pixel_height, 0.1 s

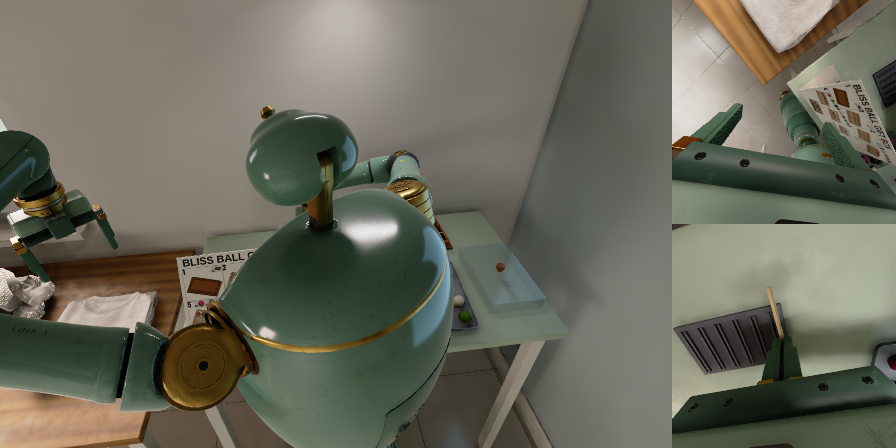R -100 803 979, 0 100 1, 99 0 12, 2. L -503 458 516, 0 100 0, 69 0 72, 110. Base. Camera 891, -2 61 79, 100 3 0

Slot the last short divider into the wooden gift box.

R329234087499499499498 L078257433
